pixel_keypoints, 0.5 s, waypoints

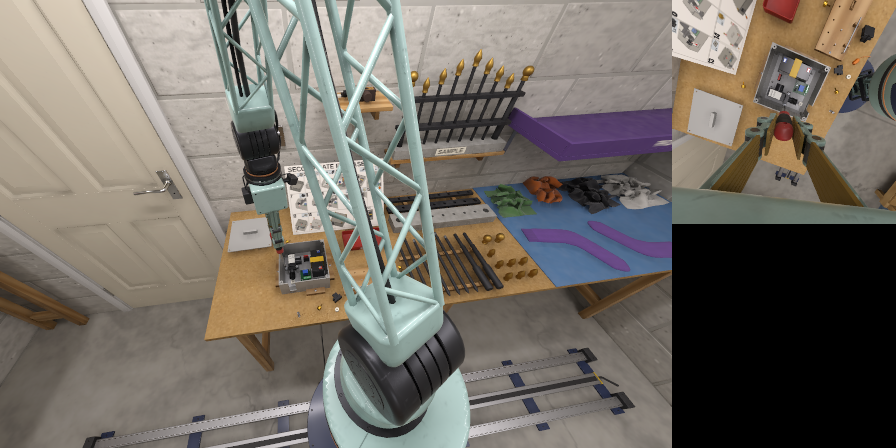R -191 41 781, -4 69 73, 38 68 -62, 30. Base. Head -51 47. Camera 1652, 0 -68 -73

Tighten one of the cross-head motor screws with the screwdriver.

R434479508439516495441523519 B500500500
